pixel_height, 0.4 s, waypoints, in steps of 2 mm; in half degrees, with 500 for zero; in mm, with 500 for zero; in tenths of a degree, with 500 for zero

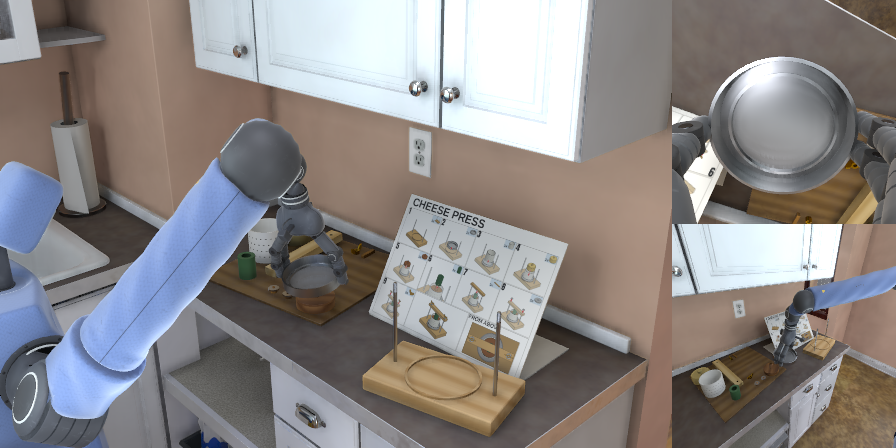R -81 772 1572, 13 98 12, -87 6 48, 132, tips 0 -79 178, 15 75 179, -15 75 179. Base. Camera 1826, -1 39 92, 100 3 0

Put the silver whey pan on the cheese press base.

R324302525495488502486t500515502i500488502m500488502 B500500500
